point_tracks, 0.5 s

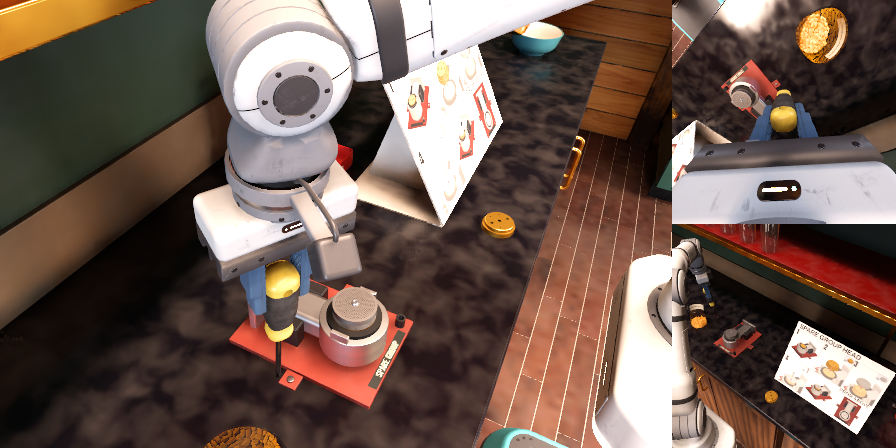R -51 57 453, -8 67 74, -85 34 -40, 31. Base. Camera 1506, 2 -76 -65
0: (277.2, 189.4, 0.364)
1: (303.0, 276.6, 0.463)
2: (250.5, 299.3, 0.442)
base: (0.000, 0.000, 0.000)

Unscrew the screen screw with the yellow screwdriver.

0: (362.8, 45.8, 0.402)
1: (356.9, 164.1, 0.490)
2: (342.3, 172.9, 0.479)
